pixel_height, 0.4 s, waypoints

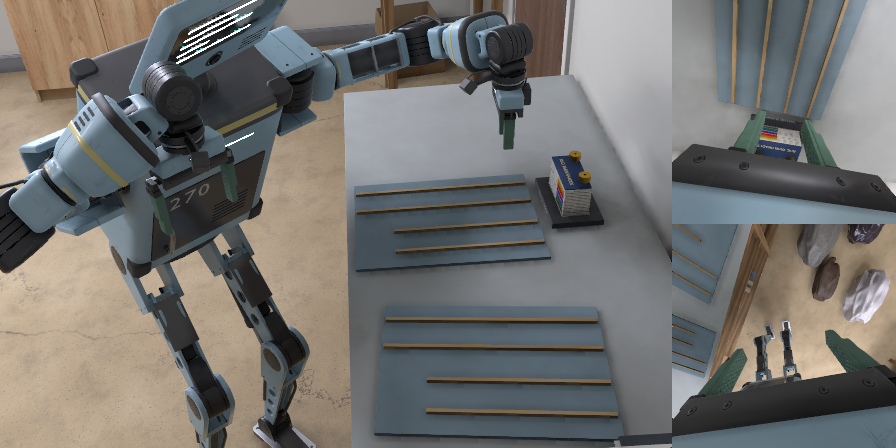R -281 725 1044, 0 100 0, -77 0 -64, 110. L 277 895 1474, 1 100 0, 2 0 100, 50. Base. Camera 1088, -5 59 80, 100 9 0

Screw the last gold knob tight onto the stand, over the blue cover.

R198208363 L504135193500500501500 B500500500
